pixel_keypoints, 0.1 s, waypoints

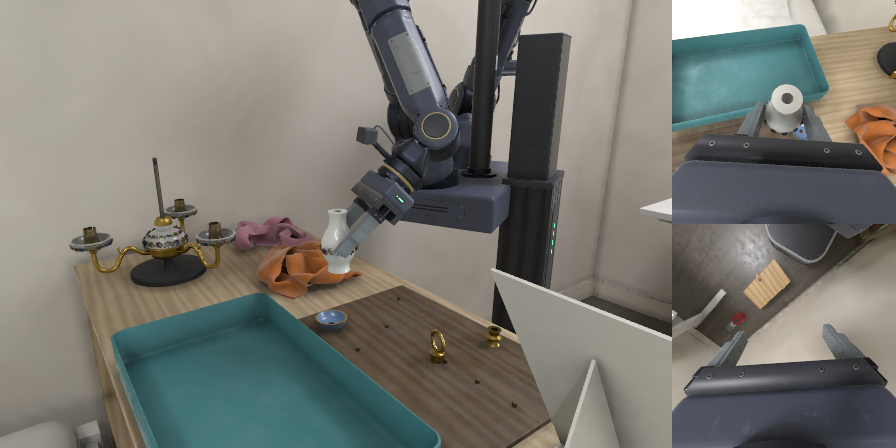R 538 -413 1586, 2 96 30, -100 1 4, 110. L 5 27 744, -68 74 2, -27 -27 92, 54. Base. Camera 430, -2 -96 -29

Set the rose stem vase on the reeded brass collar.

R663256501680312501641313500 L519404527467475542467491555 B500500500
